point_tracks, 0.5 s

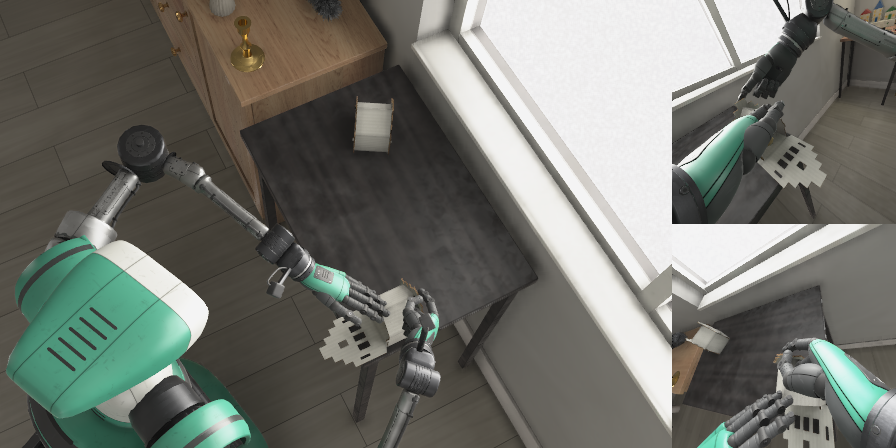R 128 162 1587, -55 -45 71, 82 -15 55, 0, tips 33 78 95, 28 107 123, 5 40 64, -10 38 59, -22 37 55. L -2 201 1625, 9 77 64, -98 -3 18, 30, tips 55 -104 74, 27 -143 97, 5 -154 102, -20 -144 98, -39 -121 88. Base. Camera 2450, 2 -42 -91
0: (435.6, 334.9, 1.502)
1: (393.9, 303.7, 1.582)
2: (401.6, 301.6, 1.593)
3: (0.033, 0.078, 0.095)
4: (0.028, 0.107, 0.123)
5: (0.005, 0.040, 0.064)
6: (-0.010, 0.038, 0.059)
7: (-0.022, 0.037, 0.055)
10: (328.7, 278.1, 1.549)
11: (322.6, 319.0, 1.630)
12: (346.0, 320.2, 1.621)
13: (0.055, -0.104, 0.074)
14: (0.027, -0.143, 0.097)
15: (0.005, -0.154, 0.102)
16: (-0.020, -0.144, 0.098)
17: (-0.039, -0.121, 0.088)
base: (0.000, 0.000, 0.000)

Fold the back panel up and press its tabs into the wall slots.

0: (448.2, 364.4, 1.475)
1: (404.5, 329.8, 1.550)
2: (412.2, 326.7, 1.561)
4: (0.029, 0.109, 0.122)
10: (327.9, 285.3, 1.543)
11: (324.5, 315.4, 1.642)
12: (347.2, 318.4, 1.630)
14: (0.027, -0.143, 0.098)
15: (0.004, -0.154, 0.102)
16: (-0.018, -0.143, 0.100)
17: (-0.040, -0.123, 0.085)
